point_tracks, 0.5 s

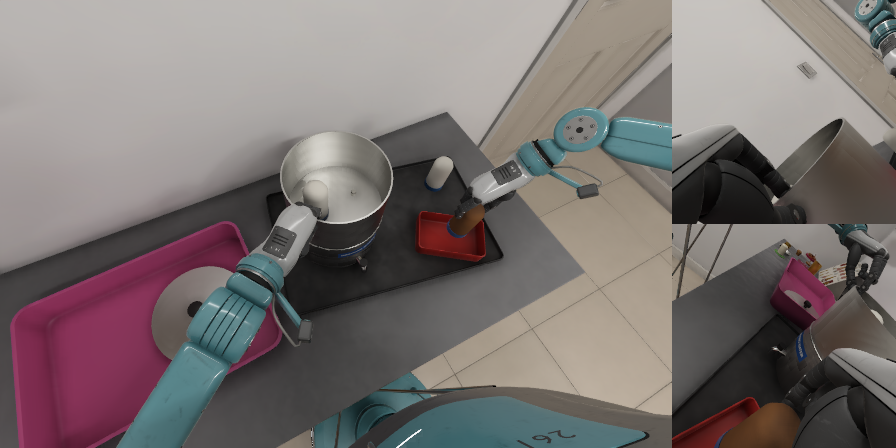R 287 -27 636, -2 44 90, -97 21 -12, 27, tips 15 18 124, 15 76 125, 6 45 63. L -38 -2 521, 22 -15 97, -32 92 21, 0, tips 16 -39 124, 17 -55 125, 7 -45 63. Base. Camera 707, 2 -44 -90
0: (500.9, 177.3, 0.529)
1: (482.0, 208.0, 0.639)
2: (461.4, 212.6, 0.634)
3: (0.015, 0.018, 0.124)
4: (0.015, 0.076, 0.125)
5: (0.006, 0.045, 0.063)
10: (287.2, 234.7, 0.405)
11: (311.1, 227.1, 0.523)
12: (314.6, 216.3, 0.519)
13: (0.016, -0.039, 0.124)
14: (0.017, -0.055, 0.125)
15: (0.007, -0.045, 0.063)
base: (0.000, 0.000, 0.000)

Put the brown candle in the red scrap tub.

0: (489.2, 190.1, 0.566)
1: (470.2, 217.8, 0.676)
2: (456.9, 220.8, 0.672)
3: (0.015, 0.025, 0.123)
4: (0.016, 0.067, 0.124)
5: (0.006, 0.044, 0.064)
10: (287.0, 235.3, 0.406)
11: (311.0, 227.2, 0.524)
12: (314.5, 216.4, 0.520)
13: (0.018, -0.054, 0.118)
14: (0.020, -0.036, 0.117)
